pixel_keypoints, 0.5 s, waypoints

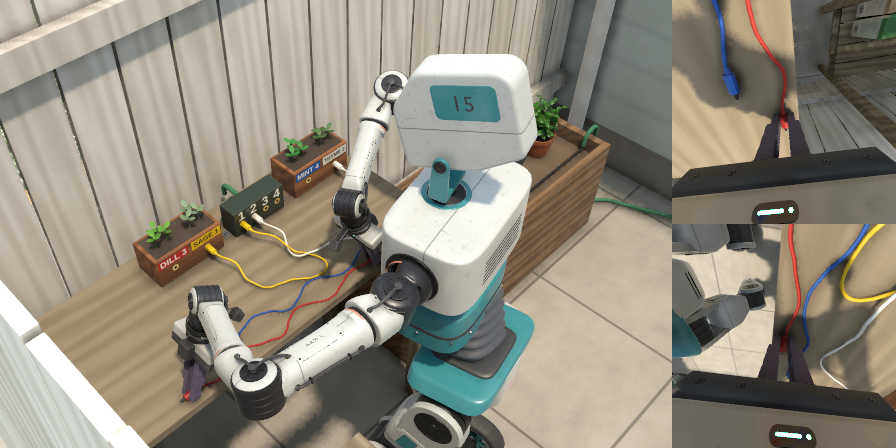R 94 83 2010, 25 50 83, -69 -51 51, 14. L -318 369 1740, -21 83 52, 70 50 -51, 14. Base. Camera 1511, -2 -70 -71

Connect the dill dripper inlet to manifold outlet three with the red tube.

R525464454529495465522492458 L362619458348682464347671462 B500500500
